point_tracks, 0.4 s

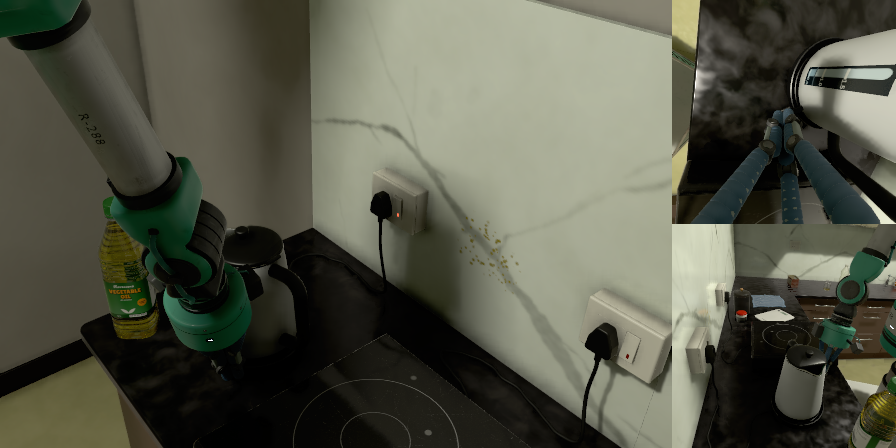R -149 209 990, 6 64 77, -14 -76 64, 2. Camera 748, 0 -84 -54
0: (215.0, 324.6, 0.898)
1: (231.4, 375.3, 0.983)
2: (230.7, 361.7, 0.997)

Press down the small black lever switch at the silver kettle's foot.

0: (214.5, 323.0, 0.895)
1: (231.2, 373.4, 0.981)
2: (230.5, 360.8, 0.994)
